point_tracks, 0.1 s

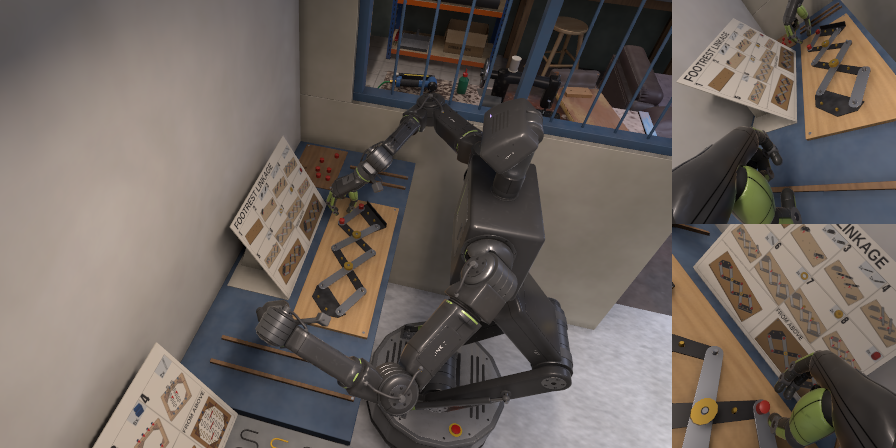R 21 -46 1557, -4 70 71, -99 4 -10, 24, tips 15 27 124, 24 66 125, 6 66 125, -10 40 65, -21 39 59. L -132 268 1173, -4 70 71, 17 71 -69, 18, tips 17 -24 106, 17 -70 108, 6 -43 74, -10 -40 66, -21 -39 60. Base. Camera 1950, 4 -70 -71
0: (343.4, 181.0, 1.471)
1: (348.2, 208.7, 1.559)
2: (334.8, 209.2, 1.554)
3: (0.015, 0.027, 0.124)
4: (0.024, 0.066, 0.125)
5: (0.006, 0.066, 0.125)
6: (-0.010, 0.040, 0.065)
7: (-0.021, 0.039, 0.059)
10: (279.3, 303.3, 1.088)
11: (282.3, 338.1, 1.161)
12: (280.8, 325.0, 1.186)
13: (0.017, -0.024, 0.106)
14: (0.017, -0.070, 0.108)
15: (0.006, -0.043, 0.074)
16: (-0.010, -0.040, 0.066)
17: (-0.021, -0.039, 0.060)
base: (0.000, 0.000, 0.000)

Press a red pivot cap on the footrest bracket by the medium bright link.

0: (339.8, 169.7, 1.485)
1: (344.8, 197.7, 1.573)
2: (331.4, 198.2, 1.568)
3: (0.014, 0.026, 0.124)
4: (0.024, 0.067, 0.125)
5: (0.006, 0.067, 0.126)
6: (-0.010, 0.040, 0.066)
10: (279.3, 303.4, 1.088)
11: (282.3, 338.2, 1.160)
12: (280.9, 325.0, 1.186)
13: (0.016, -0.023, 0.106)
14: (0.017, -0.071, 0.108)
16: (-0.010, -0.040, 0.065)
